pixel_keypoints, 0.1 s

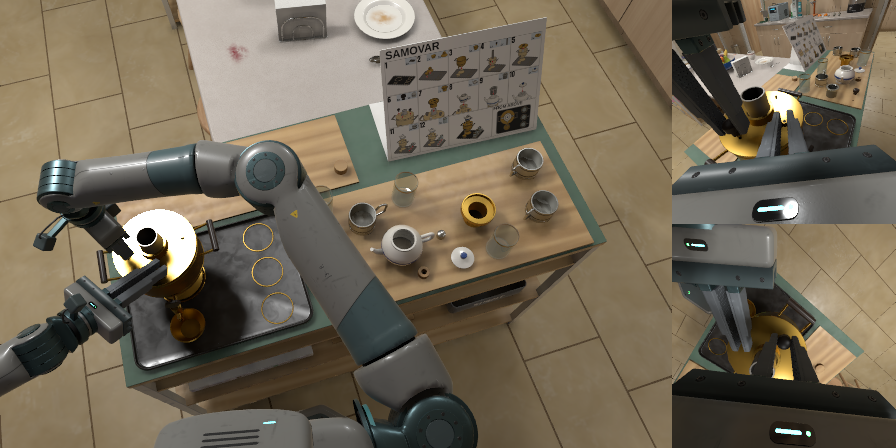R -433 48 1130, 0 42 91, -74 -61 28, 24. L -360 92 1131, 56 -47 69, 79 56 -26, 11. Base. Camera 1294, 0 -41 -91

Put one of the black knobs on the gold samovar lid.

R265500508293546508281528506 L273616501325571503318562500 B500500500
